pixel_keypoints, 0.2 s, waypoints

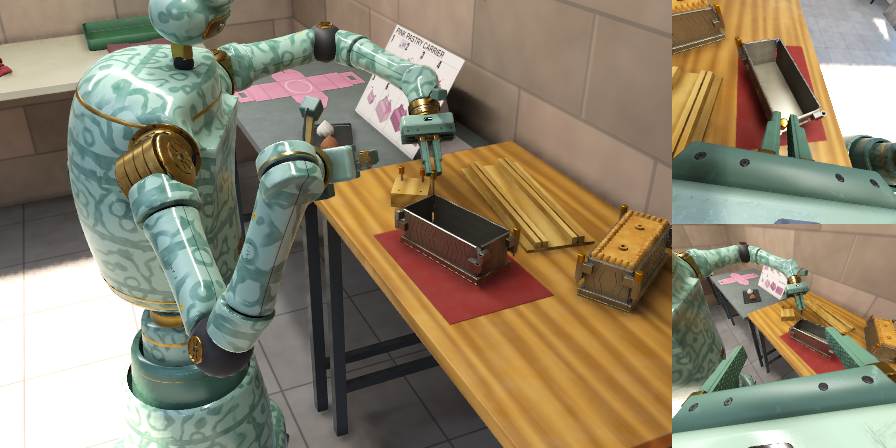R -1 -94 1097, 27 -16 95, 95 -12 -29, 110. L 206 -115 1509, 9 94 -33, -100 8 -5, 11. Base. Camera 799, -4 -87 -50

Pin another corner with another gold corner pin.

R474417500 L588345502591421502601419502 B500500500
